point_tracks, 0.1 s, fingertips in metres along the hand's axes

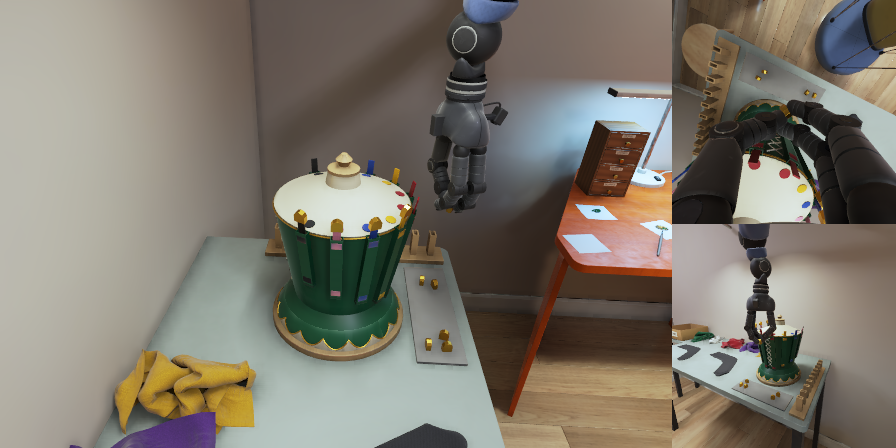R 195 -42 776, -1 86 51, 31 49 -82, 0, tips 0 -7 174, 15 12 178, -15 1 174. Base. Camera 619, 3 -85 -52
0: (457.7, 132.1, 0.715)
1: (444.2, 196.2, 0.785)
2: (450.2, 201.3, 0.768)
3 thumb: (0.000, -0.007, 0.174)
4 index: (0.015, 0.012, 0.178)
5 middle: (-0.015, 0.001, 0.174)
base: (0.000, 0.000, 0.000)

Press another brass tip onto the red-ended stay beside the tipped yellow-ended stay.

0: (449.0, 100.4, 0.676)
1: (435.8, 171.2, 0.744)
2: (443.4, 175.7, 0.728)
3 thumb: (0.000, 0.022, 0.156)
4 index: (0.015, -0.021, 0.159)
5 middle: (-0.015, -0.019, 0.163)
